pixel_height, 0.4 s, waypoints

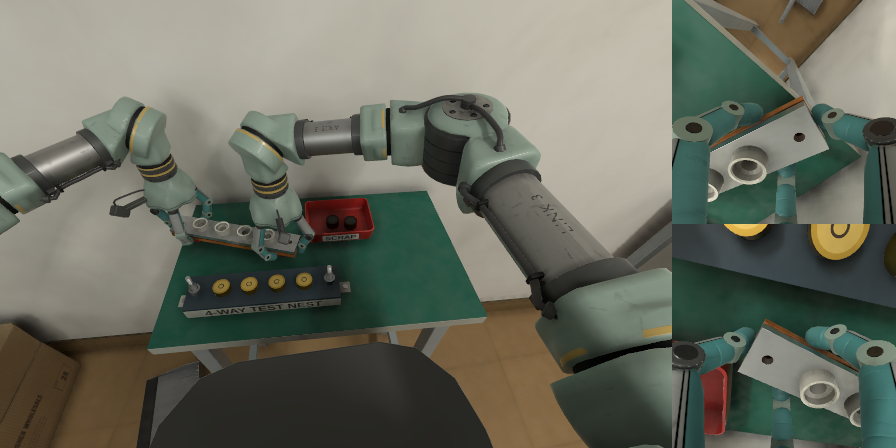R -108 471 391, 1 100 0, -98 1 21, 50, tips 0 -36 147, 29 13 146, -28 13 146. L -319 469 435, -1 100 1, -98 -1 20, 49, tips 0 35 147, 29 -13 146, -28 -13 146. Base. Camera 502, 0 72 69, 100 0 0

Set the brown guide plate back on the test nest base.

R280240041500500501485t500514496i487497497m513497496 L190225041500501499485t500486496i487503496m513503496 B500500500
